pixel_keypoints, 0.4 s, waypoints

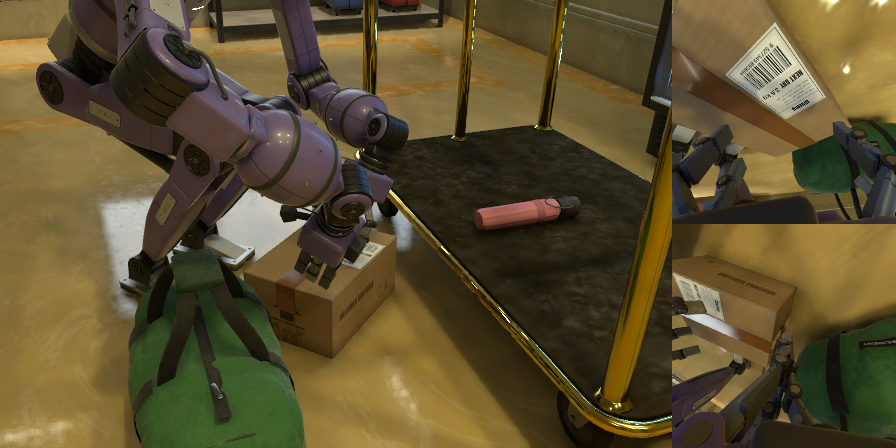R -43 93 1190, -25 58 77, -48 62 -62, 0. L 4 28 1385, -42 88 23, 50 43 -75, 128. Camera 878, -1 -88 -47

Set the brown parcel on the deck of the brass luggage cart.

R470541528464584529457597528 L526409601542493597499476588
